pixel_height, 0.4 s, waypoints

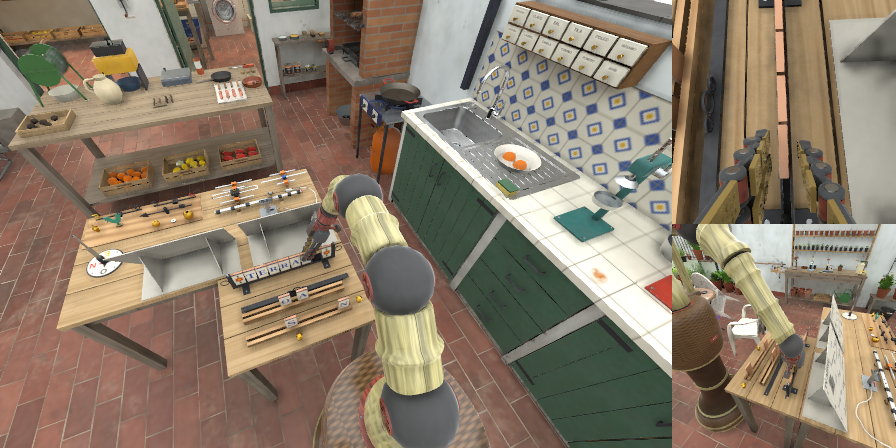R -126 992 663, -40 90 -16, -36 0 93, 26. Base. Camera 1101, 0 77 64, 100 0 0

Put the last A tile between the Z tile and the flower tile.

R305249139500500499500 B500500500
